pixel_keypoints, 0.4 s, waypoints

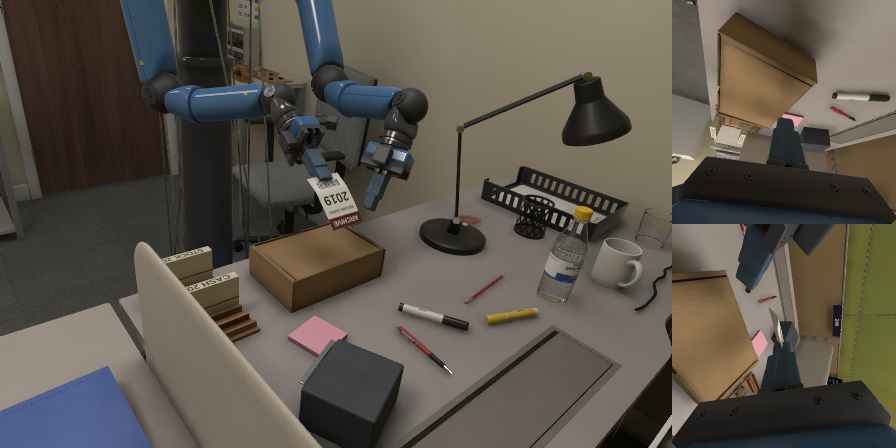R -26 -92 911, 44 79 -42, 39 -59 -71, 0. L 72 -42 966, -38 92 -6, 84 31 -44, 0. Base. Camera 566, 10 -88 -46

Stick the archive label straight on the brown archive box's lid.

R460364498484433496486425500 L554391498538473497527467499 B501499499
